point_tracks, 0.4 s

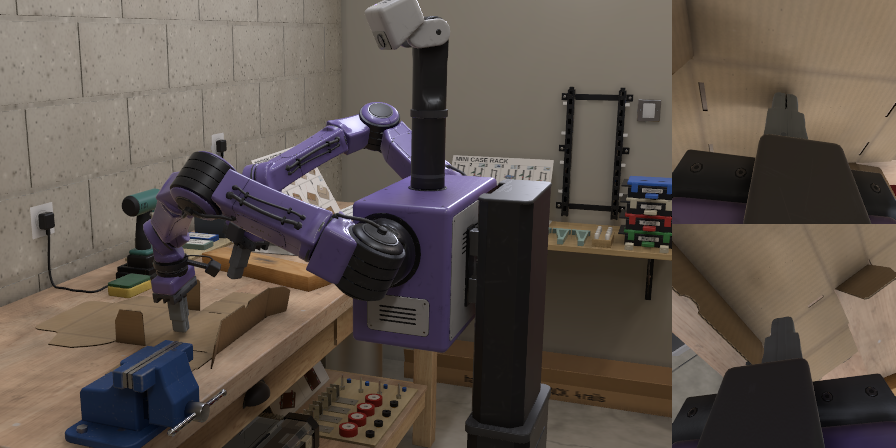R -214 103 1817, -30 91 29, -72 -41 56, 0. L -321 209 1763, 7 92 38, 34 -38 86, 0. Base. Camera 1487, 0 -98 -22
0: (249.7, 220.0, 1.783)
1: (237.5, 273.5, 1.811)
2: (231.4, 269.3, 1.822)
10: (171.7, 271.5, 1.718)
11: (182.1, 321.6, 1.772)
12: (177.4, 326.2, 1.755)
base: (0.000, 0.000, 0.000)

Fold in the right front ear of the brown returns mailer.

0: (271.9, 216.3, 1.793)
1: (267.6, 271.4, 1.818)
2: (267.1, 268.1, 1.837)
10: (171.7, 277.7, 1.726)
11: (178.8, 330.6, 1.769)
12: (172.8, 335.1, 1.747)
